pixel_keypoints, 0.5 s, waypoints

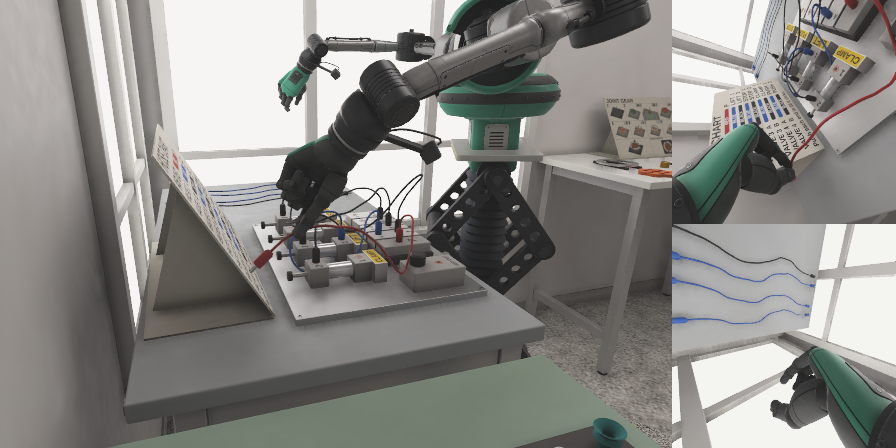R -149 -406 1553, -17 39 90, -66 64 -40, 15, tips 15 26 124, 15 68 125, 6 44 74, -10 40 66, -21 39 59. L -53 5 641, -45 89 0, 39 19 -90, 0, tips 16 -38 125, 17 -51 126, 6 -45 66, -10 -42 58, -22 -41 53. Base. Camera 365, 0 -95 -31

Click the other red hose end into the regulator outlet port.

R459287500460317501451327499t500500500i500500500m500500500r500500500l500500500 L530489510498607510491599507t501485495i502516494m500500497r500499498l500500499 B500500500
